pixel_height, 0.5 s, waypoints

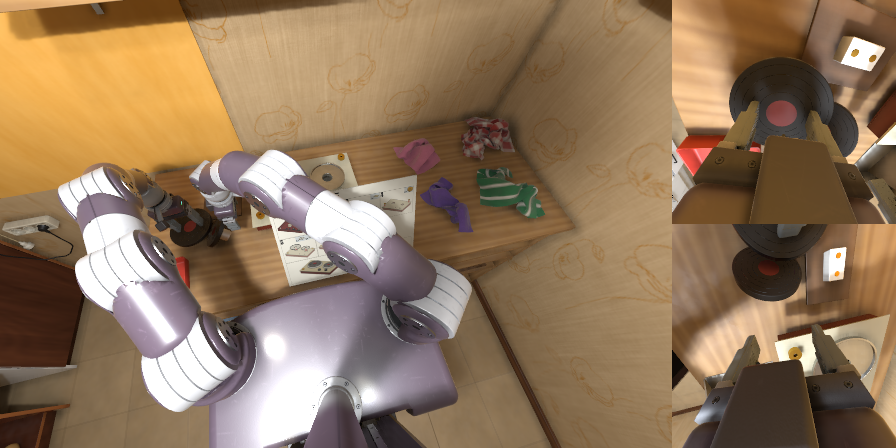R -322 703 412, -11 99 13, -23 -15 96, 76. L -496 766 412, 14 99 -1, 96 -13 23, 68. Base. Camera 831, 0 88 47, 100 0 0

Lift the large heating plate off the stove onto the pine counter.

R233214128 L182227057501499513499 B500500500
